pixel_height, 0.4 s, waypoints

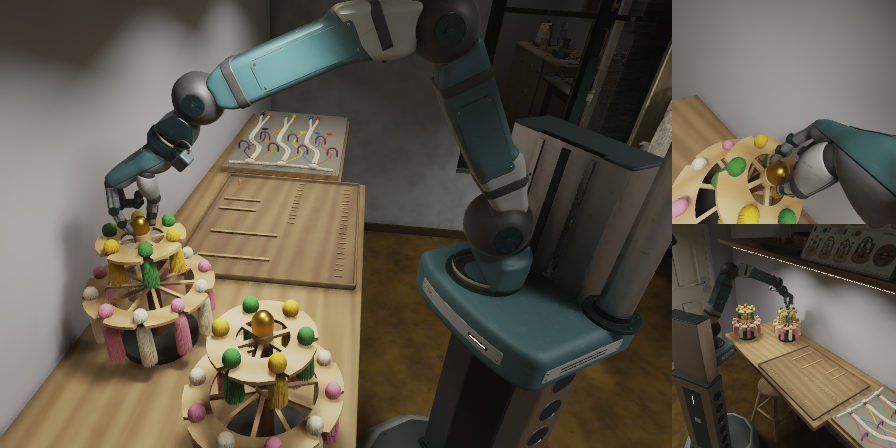R -301 396 632, 0 100 0, -100 0 -2, 2, tips 2 35 124, 28 61 126, 7 44 70. Base. Camera 658, 3 51 86, 100 -6 0

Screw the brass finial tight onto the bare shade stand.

R139222262500500500498t512508498i494490496m500500500 B500500500
